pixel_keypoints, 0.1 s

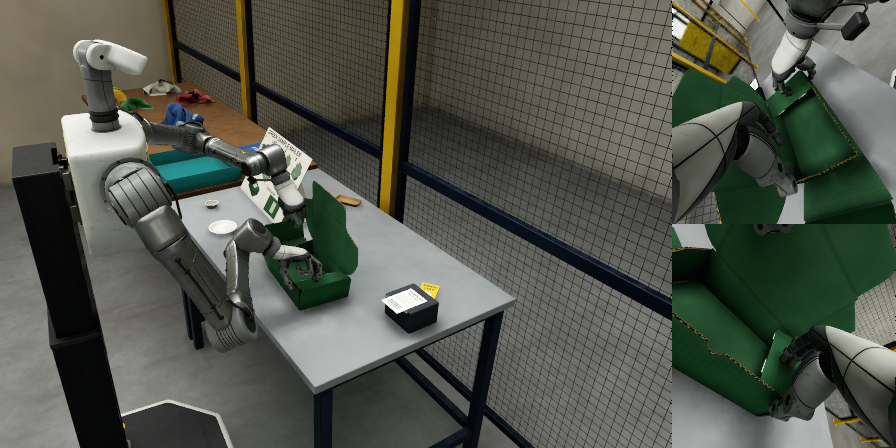R -101 178 1728, 25 92 31, 90 -34 28, 61, tips 12 13 134, 25 90 135, 7 89 134, -11 44 68. L -143 0 1865, 7 74 67, -59 -51 62, 17, tips 16 -27 123, 18 -74 123, 7 -47 80, -11 -43 71. Base. Camera 1063, 2 -88 -48

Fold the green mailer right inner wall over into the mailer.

R457535501453596500480580502t500498500i500501500m500503502r500499503 L452457500452493502460504499t500500500i500499502m500500501r500500500 B500500500
